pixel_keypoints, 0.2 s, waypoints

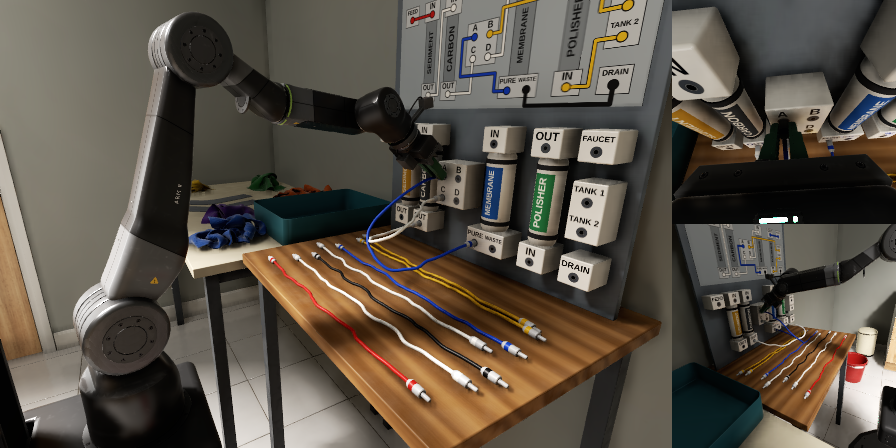R 239 -119 893, 67 51 54, 50 24 -83, 12. Base. Camera 1171, -1 -96 -29

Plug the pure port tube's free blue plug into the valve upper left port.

R571376500593421506607425493 B500500500
